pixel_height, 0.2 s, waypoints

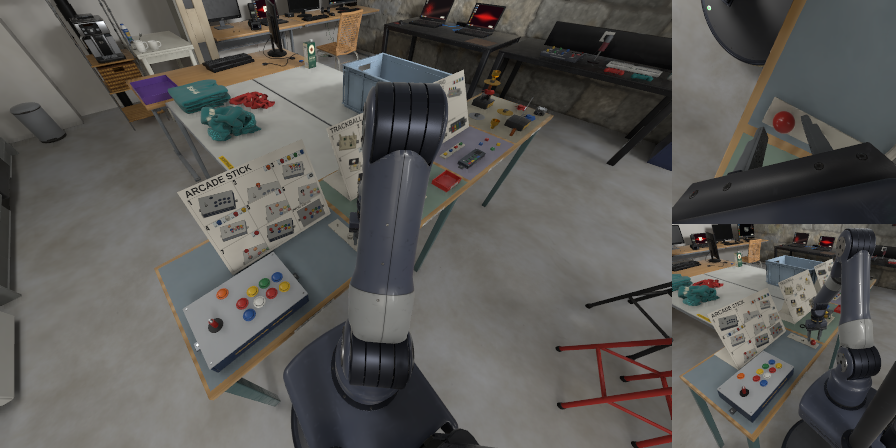R 97 660 477, 0 100 -1, -100 0 7, 50. Camera 711, 0 77 64, 100 0 0

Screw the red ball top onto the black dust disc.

R363243037
